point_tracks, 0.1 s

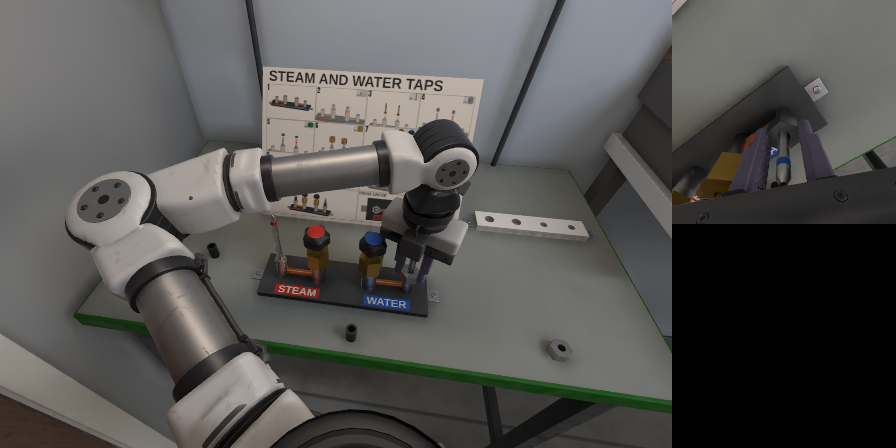R 125 76 547, 0 70 72, 85 37 -36, 28. Base. Head 8 46. Camera 516, 0 -70 -72
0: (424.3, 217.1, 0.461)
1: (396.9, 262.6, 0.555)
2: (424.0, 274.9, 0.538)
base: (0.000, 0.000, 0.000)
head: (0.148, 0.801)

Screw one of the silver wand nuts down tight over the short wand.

0: (423.7, 217.1, 0.461)
1: (402.3, 260.7, 0.558)
2: (417.3, 276.8, 0.535)
